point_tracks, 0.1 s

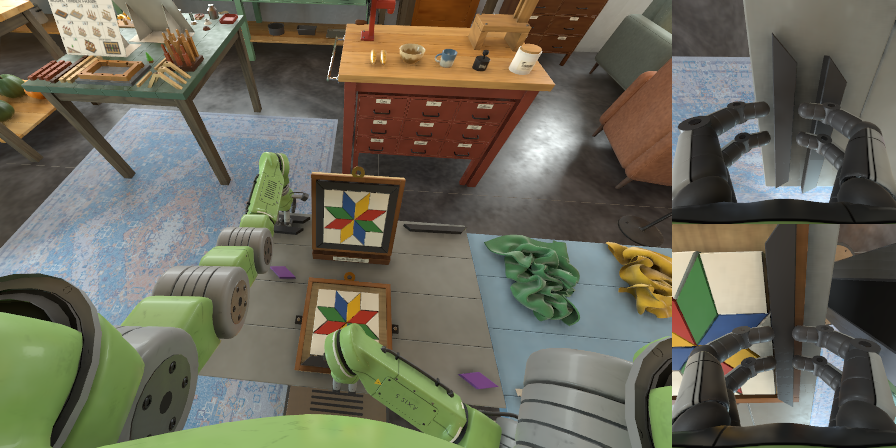R 25 369 670, 0 56 83, -9 83 -55, 17, tips 19 -17 130, 18 16 131, -18 16 131, -18 -17 131. L -182 -26 952, 0 56 83, -11 82 -56, 28, tips 19 22 131, 18 -22 131, -18 -22 131, -18 22 131. Base. Camera 798, 0 -56 -83
0: (346.0, 358.2, 0.570)
1: (344.9, 355.6, 0.680)
2: (343.9, 371.7, 0.659)
3: (0.019, -0.017, 0.130)
4: (0.018, 0.016, 0.131)
5: (-0.018, 0.016, 0.131)
6: (-0.018, -0.017, 0.131)
10: (280.9, 195.0, 0.853)
11: (285.0, 221.2, 0.939)
12: (287.8, 210.9, 0.965)
13: (0.019, 0.022, 0.131)
14: (0.018, -0.022, 0.131)
15: (-0.018, -0.022, 0.131)
16: (-0.018, 0.022, 0.131)
base: (0.000, 0.000, 0.000)

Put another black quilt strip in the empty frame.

0: (345.5, 356.7, 0.573)
1: (344.7, 357.5, 0.679)
2: (344.1, 367.1, 0.666)
3: (0.019, -0.012, 0.128)
4: (0.018, 0.007, 0.127)
5: (-0.018, 0.007, 0.127)
6: (-0.018, -0.006, 0.125)
10: (281.3, 196.6, 0.859)
11: (285.6, 221.8, 0.947)
12: (288.0, 212.6, 0.971)
13: (0.019, 0.021, 0.131)
14: (0.018, -0.017, 0.131)
15: (-0.018, -0.017, 0.131)
16: (-0.018, 0.017, 0.131)
